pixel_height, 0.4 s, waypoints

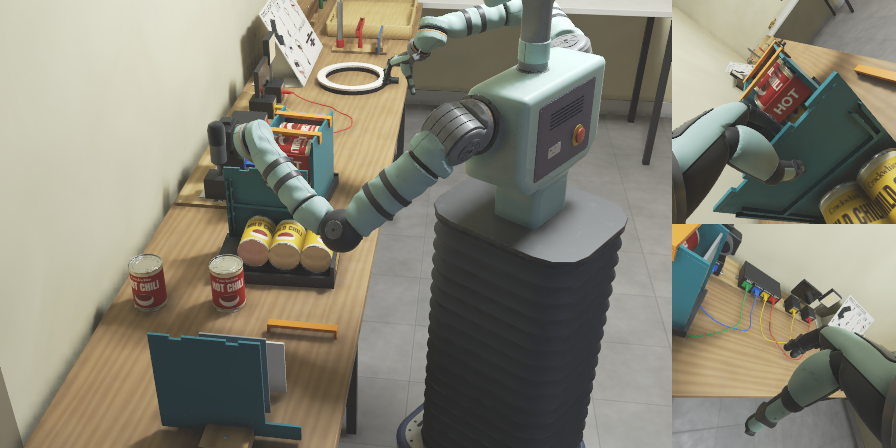R 167 905 2156, 0 100 0, -73 0 68, 81, tips 13 -10 103, 18 89 104, 3 90 105. L -164 970 1756, -3 99 13, -13 13 -98, 22, tips 13 -21 104, 17 -56 105, 3 -56 105. Base. Camera 1177, 0 53 85, 100 1 0

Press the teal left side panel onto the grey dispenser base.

R398086272500500500500 L269171225499500500499t500500500i500500500m500500500 B500500500
